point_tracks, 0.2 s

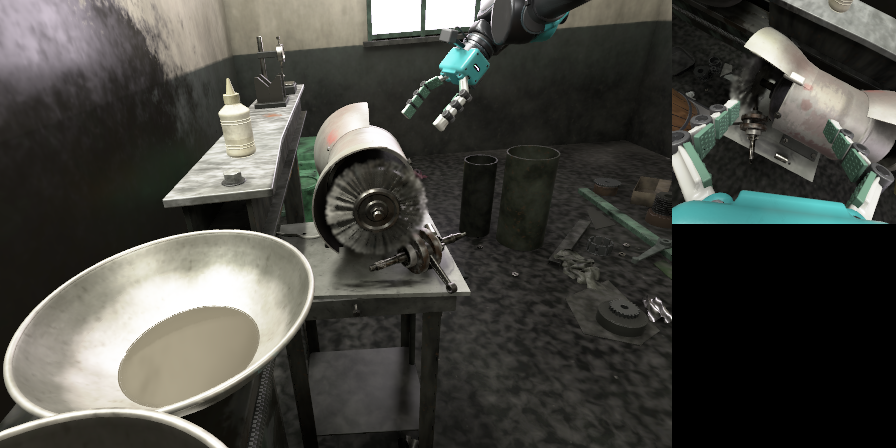R 173 -211 813, -61 78 15, -32 -41 85, 116. Camera 1206, -7 -89 -46
0: (457.4, 71.8, 0.796)
1: (437.2, 127.4, 0.756)
2: (403.6, 114.6, 0.871)

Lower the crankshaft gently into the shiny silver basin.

0: (469.6, 90.9, 0.810)
1: (453.4, 147.4, 0.768)
2: (418.5, 134.9, 0.887)
